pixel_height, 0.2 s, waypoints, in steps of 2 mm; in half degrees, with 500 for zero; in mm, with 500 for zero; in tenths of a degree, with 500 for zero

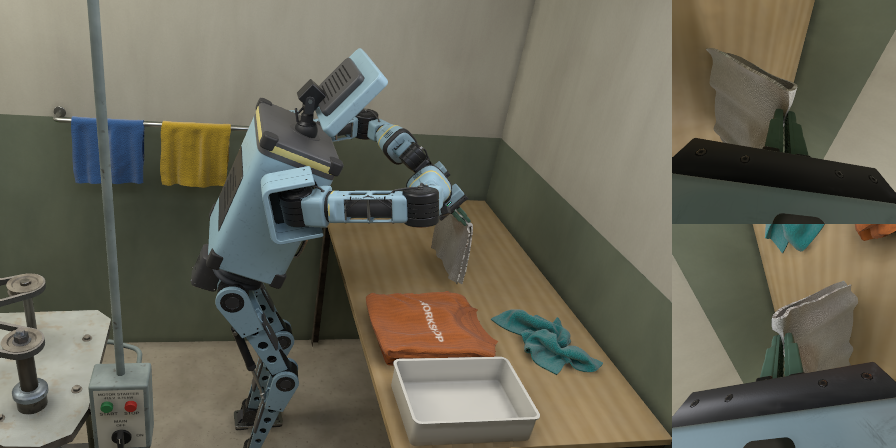R 521 907 1791, 73 67 12, -66 74 -12, 5. L 495 907 1967, 74 67 10, 66 -74 9, 5. Base. Camera 1981, 5 47 88, 99 -11 0

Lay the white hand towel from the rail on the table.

R462224529500500503495 L445199529500500502495 B500500500
